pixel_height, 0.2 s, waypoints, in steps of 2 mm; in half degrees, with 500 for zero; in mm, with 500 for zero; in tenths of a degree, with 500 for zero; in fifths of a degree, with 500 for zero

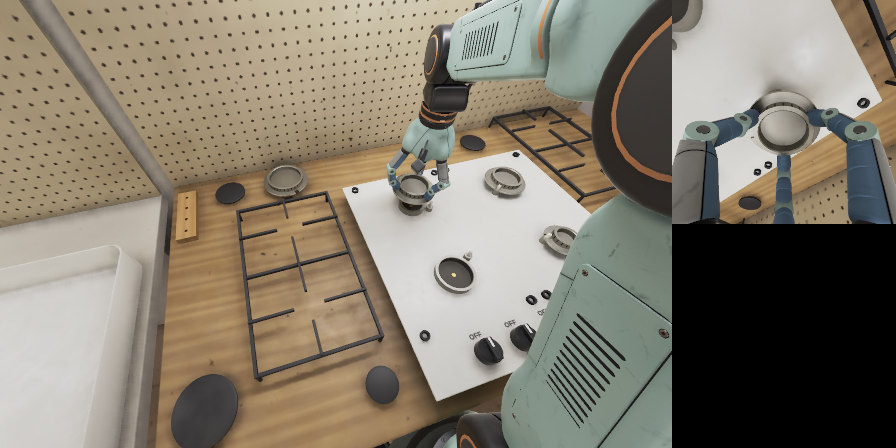R 170 416 431, -1 100 1, -58 -1 81, 60, tips 0 -39 147, 33 18 146, -33 19 147. Base. Head -17 53. Camera 1350, 0 79 61, 100 0 0

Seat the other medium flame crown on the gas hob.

R418185467499509499485t500522493i470484487m529483487
